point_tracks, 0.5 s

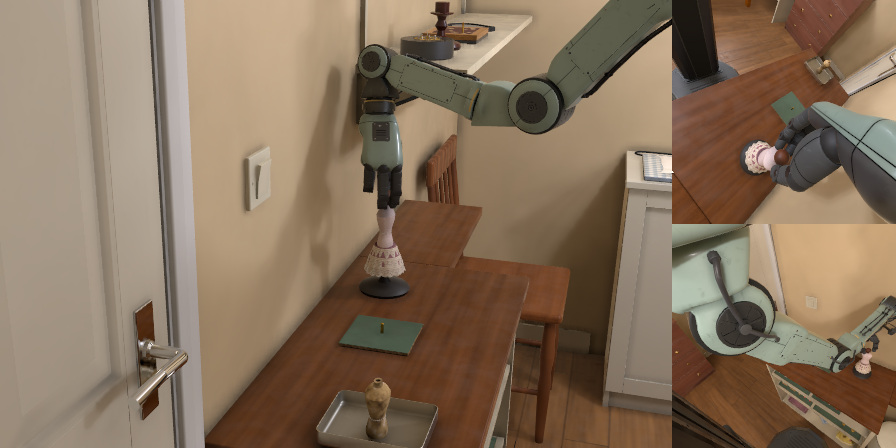R 103 -60 1760, -1 78 63, 0 63 -78, 25, tips 20 34 149, 31 78 150, 8 78 150, -13 49 79. Camera 713, 1 -95 -32
0: (388.5, 144.0, 1.684)
1: (385.1, 186.7, 1.777)
2: (386.1, 200.0, 1.742)
3: (0.020, 0.034, 0.149)
4: (0.031, 0.078, 0.150)
5: (0.008, 0.078, 0.150)
6: (-0.013, 0.049, 0.079)

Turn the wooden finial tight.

0: (388.1, 143.9, 1.684)
1: (385.4, 189.8, 1.769)
2: (385.8, 196.8, 1.750)
3: (0.021, 0.049, 0.145)
4: (0.030, 0.068, 0.148)
5: (0.008, 0.070, 0.148)
6: (-0.013, 0.049, 0.075)
